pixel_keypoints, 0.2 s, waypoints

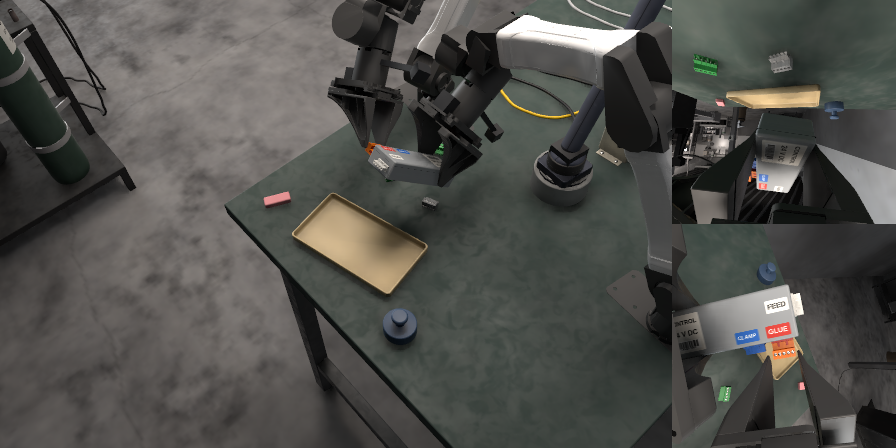R 62 -133 976, -20 97 16, -76 -5 -65, 34. L 164 -88 1013, -61 76 23, 48 58 -66, 56. Camera 873, -10 -60 -80

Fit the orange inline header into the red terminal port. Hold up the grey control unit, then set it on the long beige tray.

R526225542529336546506332543 L640344491603443504583411499
